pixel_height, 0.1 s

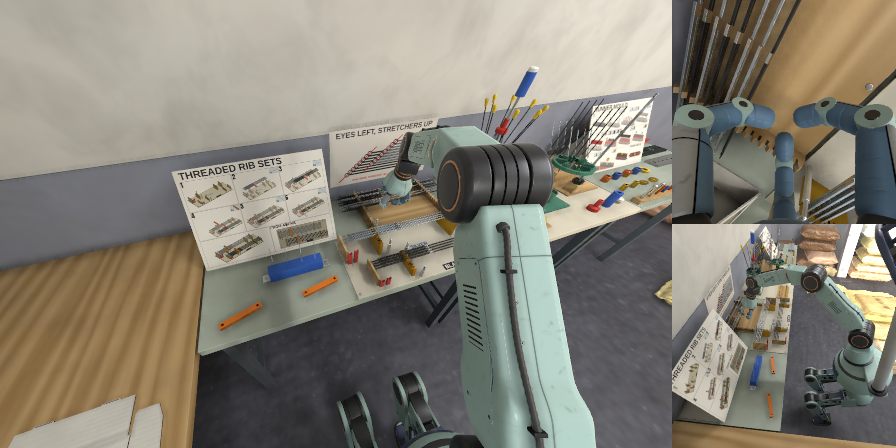R 191 527 639, -10 96 24, 31 27 -91, 20, tips 0 -18 133, 16 9 133, -15 9 132. Base. Head -18 45. Camera 586, 0 71 71, 100 0 0

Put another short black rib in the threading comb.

R384199041504500499499t500500500i501500500m500500500 B500500500 E500500
